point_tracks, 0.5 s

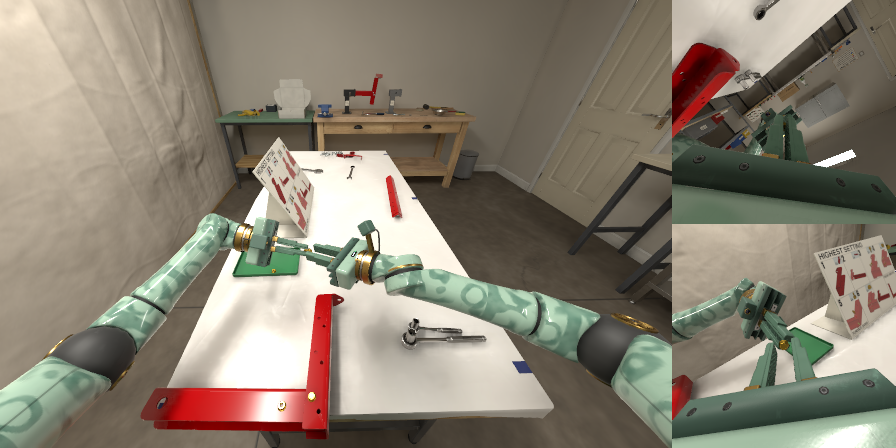R -49 67 526, -85 -15 51, 51 -50 70, 21. L -81 62 544, 98 20 3, 20 -98 9, 5. Base. Head 0 35. Camera 533, 0 -82 -57
0: (360.2, 263.6, 0.465)
1: (308.8, 256.8, 0.512)
2: (319.0, 246.3, 0.541)
10: (252.7, 238.7, 0.541)
11: (302.6, 243.6, 0.546)
12: (300.4, 253.7, 0.543)
base: (0.000, 0.000, 0.000)
head: (0.001, 0.612)

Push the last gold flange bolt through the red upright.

0: (358.8, 263.3, 0.466)
1: (307.7, 256.5, 0.514)
2: (317.9, 246.1, 0.543)
10: (252.8, 238.7, 0.541)
11: (302.5, 244.6, 0.546)
12: (300.7, 252.7, 0.544)
